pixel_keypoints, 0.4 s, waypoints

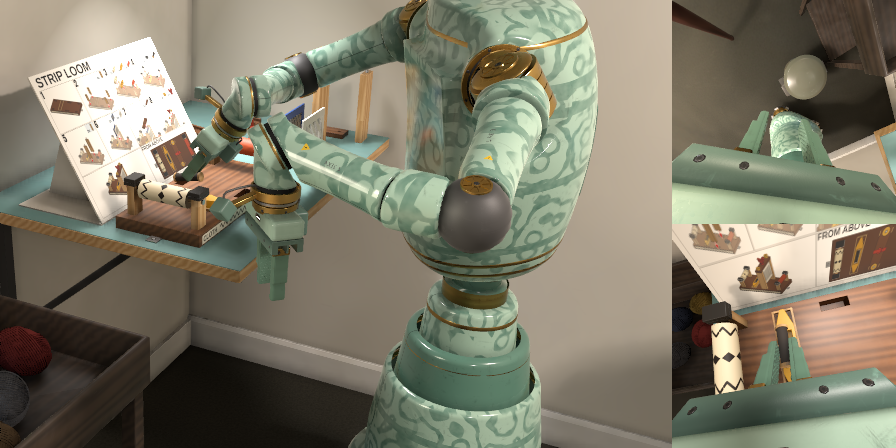R -280 -101 1783, -60 63 50, 36 -35 87, 14. L -94 85 1319, -8 91 41, -40 -40 82, 43. Base. Camera 741, 7 -91 -40

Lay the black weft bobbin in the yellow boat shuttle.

R389359501354423504358419497 L437473500427572500442603500 B500500500
